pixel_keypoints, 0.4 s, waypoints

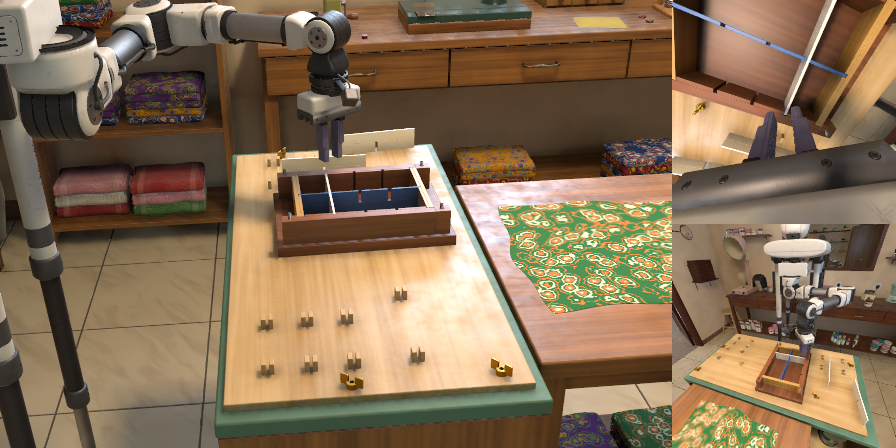R -10 -132 1578, 2 89 46, -77 31 -55, 20. Base. Camera 743, -2 -88 -46

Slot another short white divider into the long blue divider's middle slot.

R493276561496359562492370555 B500500500
